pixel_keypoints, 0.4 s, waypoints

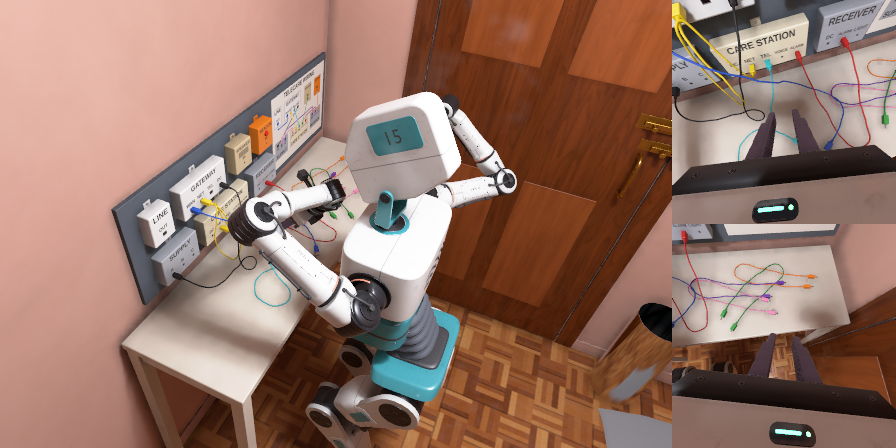R 236 -257 1663, -44 42 79, 65 -47 60, 31. L -159 1 1418, -57 32 75, 55 -52 65, 31. Base. Camera 1117, 6 -75 -66

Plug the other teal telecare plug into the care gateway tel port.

R584362500 L462492487458502497443510505
